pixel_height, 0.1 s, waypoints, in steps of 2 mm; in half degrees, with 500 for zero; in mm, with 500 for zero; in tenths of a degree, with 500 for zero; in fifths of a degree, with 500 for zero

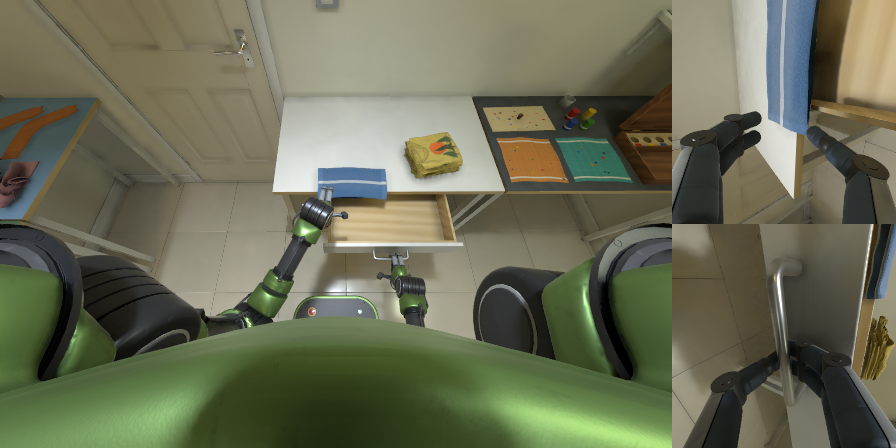R 239 910 251, 3 54 84, 2 -84 54, 0, tips 0 -4 143, 12 2 144, -12 3 144. L -31 731 427, 12 53 84, -7 85 -53, 50, tips 0 34 145, 12 -33 147, -12 -33 147. Base. Head 0 66. Camera 1602, 0 91 40, 100 0 0

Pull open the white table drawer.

R393261347494501501500t500519488i500486492m500484491 L327198436500501501501t500499500i500500500m500500500 B500500500 E501500
